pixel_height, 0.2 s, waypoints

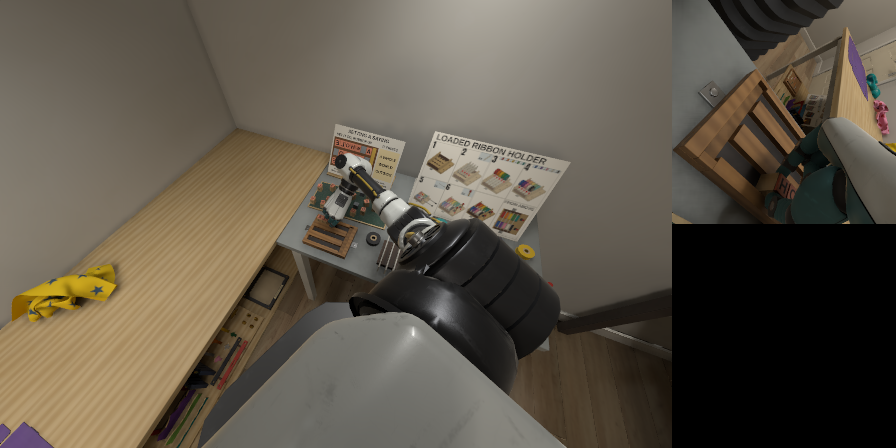R -13 697 490, -31 94 10, -37 -2 -93, 7, tips 16 32 124, 16 61 125, 7 45 62, -10 43 56, -22 42 51. Base. Head -44 55. Camera 737, 0 82 57, 100 0 0

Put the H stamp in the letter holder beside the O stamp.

R332221039500500500502t500498500i500502500m500500500r500500500l501499501 B500500500 E501500
